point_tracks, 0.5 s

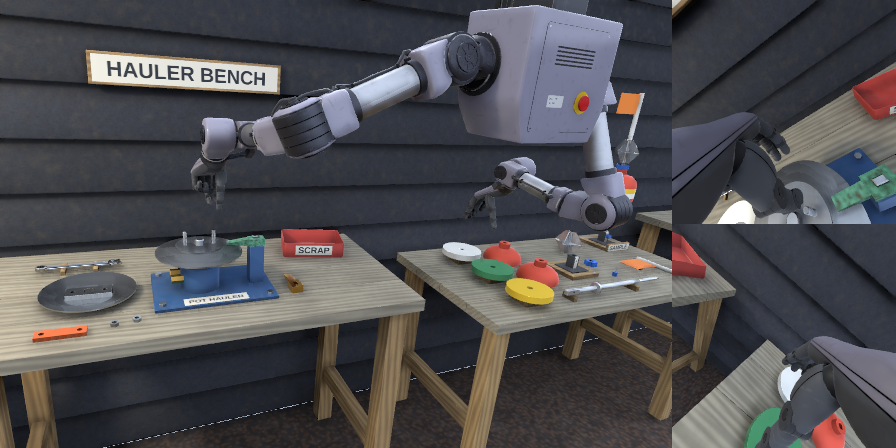R 493 -14 1579, -7 95 31, -50 -30 81, 96, tips 15 -12 123, 26 105 124, 5 106 125, -16 106 122, -40 102 103. L -318 -57 1227, -4 94 33, 47 31 -83, 48, tips 15 -16 124, 23 -78 125, 5 -78 125, -11 -40 66, -27 -38 60. Base. Camera 580, 8 -95 -31
0: (485.8, 184.6, 1.542)
1: (492.8, 224.1, 1.531)
2: (467.3, 214.0, 1.626)
3: (0.015, -0.012, 0.123)
4: (0.026, 0.105, 0.124)
5: (0.005, 0.106, 0.125)
6: (-0.016, 0.106, 0.122)
7: (-0.040, 0.102, 0.103)
10: (213.1, 156.8, 1.188)
11: (218.4, 205.2, 1.199)
12: (211.9, 198.3, 1.255)
13: (0.015, -0.016, 0.124)
14: (0.023, -0.078, 0.125)
15: (0.005, -0.078, 0.125)
16: (-0.011, -0.040, 0.066)
17: (-0.027, -0.038, 0.060)
base: (0.000, 0.000, 0.000)

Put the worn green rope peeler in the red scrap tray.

0: (485.6, 184.7, 1.540)
1: (492.6, 224.2, 1.530)
2: (467.1, 214.1, 1.625)
10: (212.7, 156.7, 1.187)
11: (218.0, 205.1, 1.198)
12: (211.5, 198.2, 1.254)
13: (0.016, -0.015, 0.125)
14: (0.023, -0.079, 0.126)
15: (0.005, -0.078, 0.126)
base: (0.002, -0.010, 0.005)
